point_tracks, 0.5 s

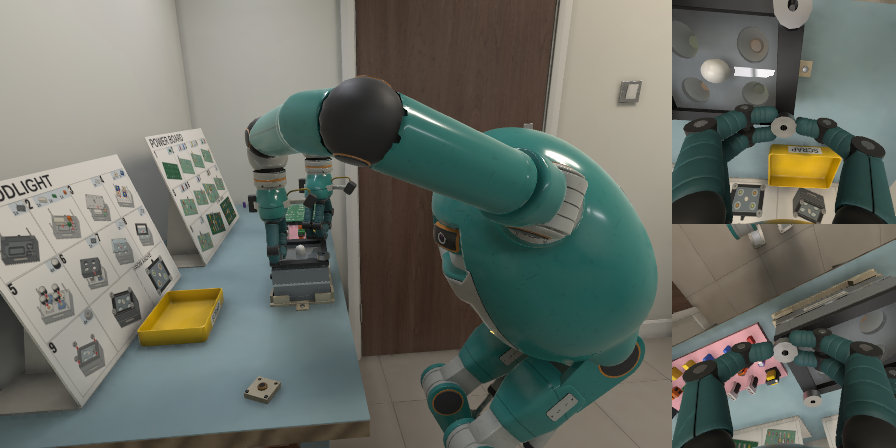R -32 29 879, 3 96 28, -29 28 -91, 15, tips 0 -18 129, 12 13 130, -12 16 130. L -114 72 749, 3 96 29, 9 29 -95, 16, tips 0 19 129, 12 -14 130, -12 -14 130. Base. Camera 365, -3 -96 -28
0: (318.4, 183.7, 0.845)
1: (323.2, 233.6, 0.895)
2: (318.1, 238.5, 0.863)
3: (0.000, -0.018, 0.129)
4: (0.012, 0.013, 0.130)
5: (-0.012, 0.016, 0.130)
10: (270.8, 199.8, 0.714)
11: (275.3, 264.0, 0.732)
12: (276.3, 257.0, 0.766)
13: (0.000, 0.019, 0.129)
14: (0.012, -0.014, 0.130)
15: (-0.012, -0.014, 0.130)
base: (0.000, 0.000, 0.000)

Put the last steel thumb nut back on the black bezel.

0: (318.3, 184.0, 0.842)
1: (324.8, 236.1, 0.878)
2: (315.9, 236.8, 0.875)
3: (0.000, -0.015, 0.127)
4: (0.012, 0.011, 0.129)
5: (-0.012, 0.011, 0.128)
10: (270.3, 199.8, 0.714)
11: (270.7, 261.6, 0.744)
12: (280.8, 259.2, 0.754)
13: (0.000, 0.016, 0.129)
14: (0.012, -0.011, 0.129)
15: (-0.012, -0.013, 0.130)
